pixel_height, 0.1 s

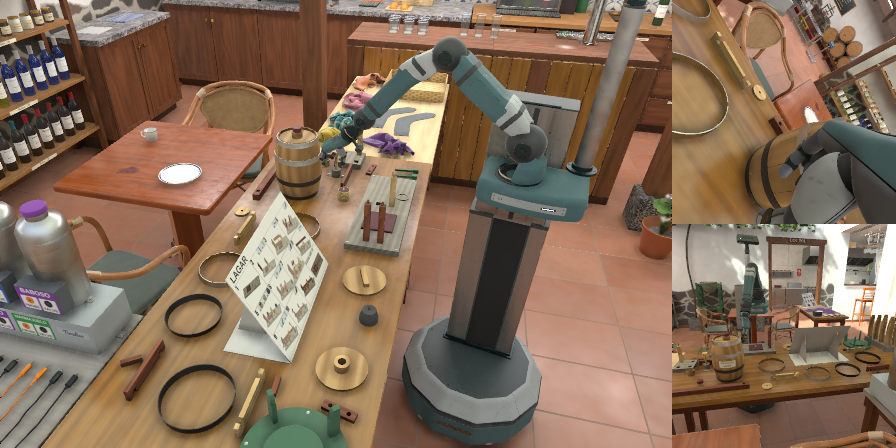R -7 858 1609, 4 97 26, -99 0 15, 25, tips 15 19 124, 15 75 125, 6 44 74. Base. Camera 1049, 0 57 82, 100 0 0

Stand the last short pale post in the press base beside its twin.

R332164191500500500501t500500500i500500500m500500500 B493500500
